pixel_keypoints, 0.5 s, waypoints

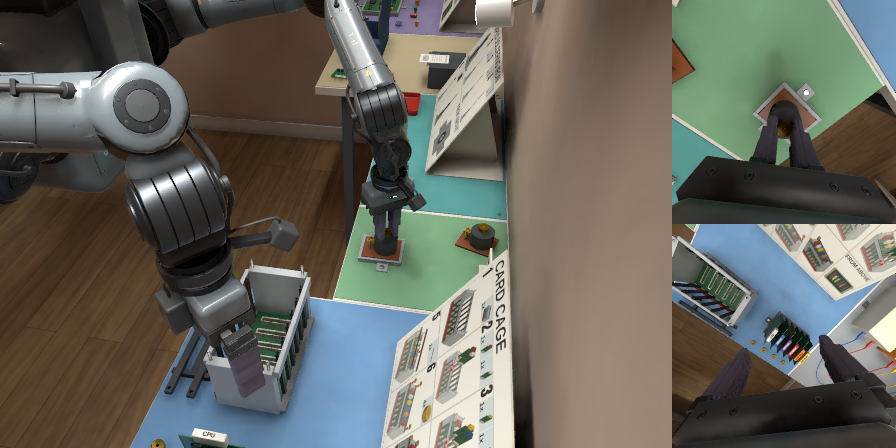R -120 139 600, 7 76 65, 60 49 -63, 94. L 105 13 1139, 3 75 66, -93 27 -26, 21. Base. Camera 825, -3 -75 -66

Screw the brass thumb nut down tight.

R365574500 L551439500542503512556513488 B500500500
